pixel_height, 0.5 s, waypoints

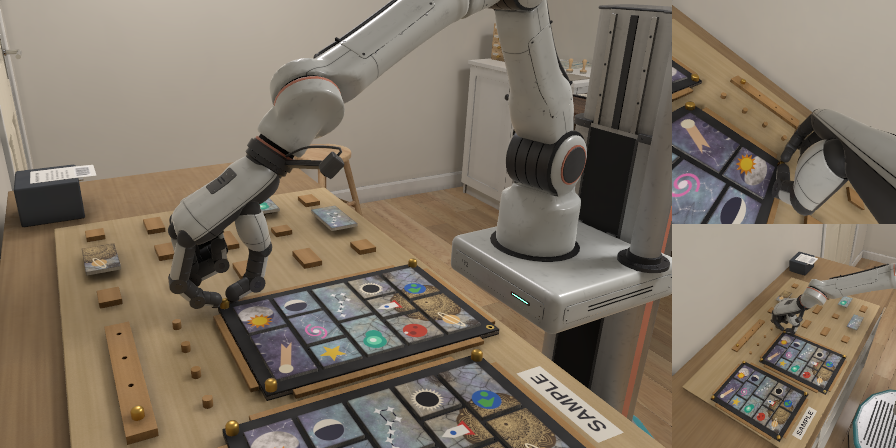R -152 416 711, 0 100 -1, -91 -1 -41, 0, tips 24 52 155, 26 79 157, 9 64 89, -15 61 80, -32 59 72. Base. Camera 442, 0 39 92, 100 0 0

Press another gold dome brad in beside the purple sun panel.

R224309015500500500500t505530482i506473481m500500500r500500500l501500500 B500500500
